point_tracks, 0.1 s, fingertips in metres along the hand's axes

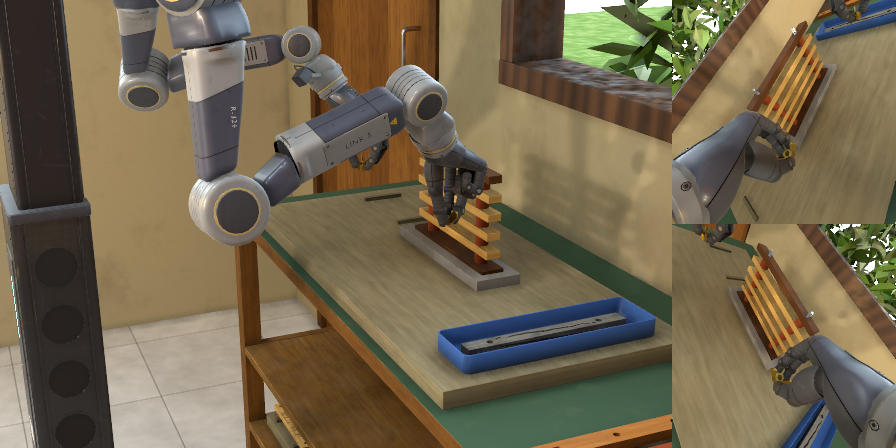R 170 -14 1571, 3 95 32, 58 -28 76, 7, tips 15 34 124, 24 58 125, 6 54 125, -10 42 56, -22 42 51. L 48 -114 1869, 2 94 33, -97 -6 23, 7, tips 16 -35 124, 24 -58 125, 6 -56 125, -10 -42 57, -22 -41 51. Base. Camera 675, -2 -95 -32
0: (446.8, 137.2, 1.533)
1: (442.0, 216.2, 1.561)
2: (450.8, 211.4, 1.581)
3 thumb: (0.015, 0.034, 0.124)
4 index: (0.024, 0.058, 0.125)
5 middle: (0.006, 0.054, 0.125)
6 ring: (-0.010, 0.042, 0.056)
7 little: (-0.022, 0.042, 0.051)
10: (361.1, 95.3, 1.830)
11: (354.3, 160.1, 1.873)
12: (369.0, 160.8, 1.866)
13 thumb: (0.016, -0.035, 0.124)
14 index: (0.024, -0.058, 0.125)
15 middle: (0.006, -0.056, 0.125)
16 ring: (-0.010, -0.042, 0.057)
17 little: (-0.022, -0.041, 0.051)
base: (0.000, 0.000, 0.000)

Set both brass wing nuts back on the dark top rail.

0: (460.8, 111.4, 1.556)
1: (456.5, 189.0, 1.588)
2: (462.8, 185.7, 1.603)
3 thumb: (0.017, 0.048, 0.120)
4 index: (0.022, 0.049, 0.122)
5 middle: (0.006, 0.049, 0.123)
6 ring: (-0.010, 0.043, 0.056)
7 little: (-0.021, 0.041, 0.051)
10: (385.9, 78.9, 1.809)
11: (380.7, 144.9, 1.850)
12: (391.6, 145.4, 1.845)
13 thumb: (0.016, -0.052, 0.118)
14 index: (0.022, -0.049, 0.122)
15 middle: (0.006, -0.048, 0.121)
16 ring: (-0.010, -0.043, 0.056)
17 little: (-0.021, -0.041, 0.051)
